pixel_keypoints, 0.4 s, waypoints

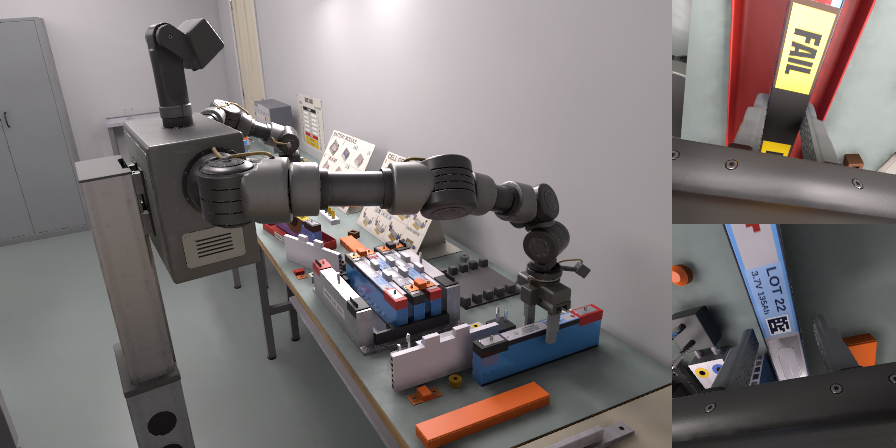R 441 229 1138, 8 93 36, 36 31 -88, 56. L -146 -28 1918, 8 93 36, 86 -24 45, 32. Base. Camera 726, -8 -93 -36

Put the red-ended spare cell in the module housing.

R705582499695651484708663514 L456439499464484497454487500 B500500500
